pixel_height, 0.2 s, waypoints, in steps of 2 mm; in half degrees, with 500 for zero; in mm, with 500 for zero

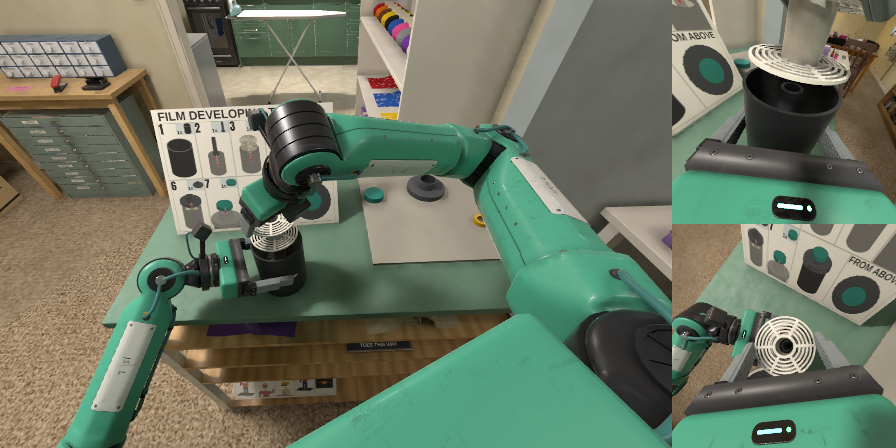R -115 334 352, -38 86 35, 68 0 73, 86. L -117 464 353, 89 26 38, 39 1 -92, 98. Camera 1369, 0 71 70, 100 0 0

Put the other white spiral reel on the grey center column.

R270215517500500500487 L279259453500500500488
